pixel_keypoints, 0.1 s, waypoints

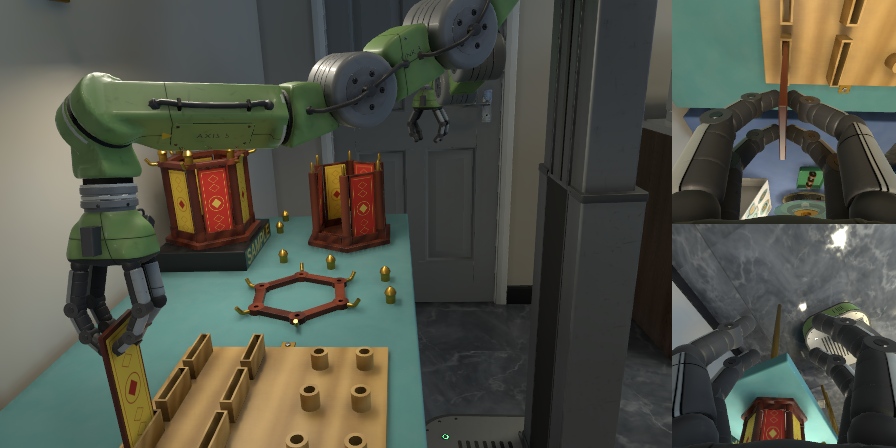R 295 -277 1632, 6 95 31, 85 12 -51, 51, tips 18 -33 147, 18 33 147, -18 32 146, -18 -32 146. L -249 132 589, 3 99 10, 99 -2 -12, 1, tips 18 8 147, 18 -9 146, -18 -9 146, -18 8 146. Base. Camera 455, -6 -95 -31

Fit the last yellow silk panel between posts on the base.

R590312500t500499500i500500500m500500500r500500500 L272483486288639488275639488t500490496i500514493m500513494r500488495 B500500500
